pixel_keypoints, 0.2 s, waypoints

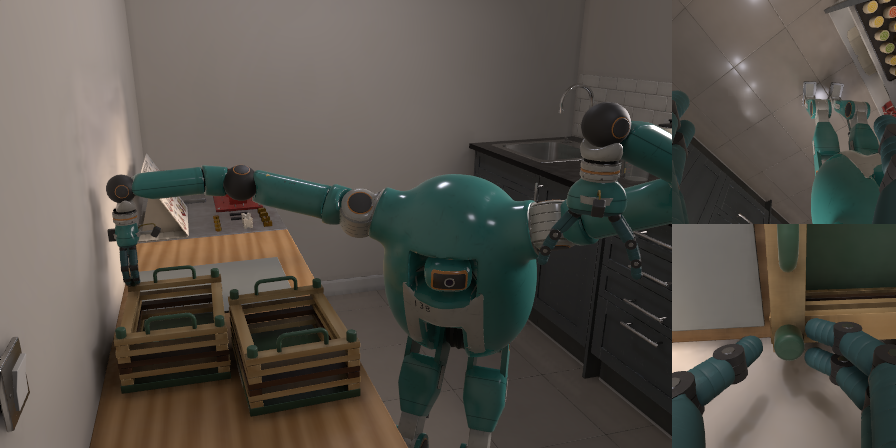R -531 136 1549, 3 96 29, 25 27 -93, 30, tips 0 -24 145, 12 23 147, -12 23 146. L 432 65 1012, 2 95 31, -91 -11 39, 126, tips 0 75 145, 12 -74 147, -12 -74 147. Base. Camera 1552, -2 -95 -31

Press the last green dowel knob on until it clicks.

R292511500298572497297580502t500502500i500498500m500498500 L758454500
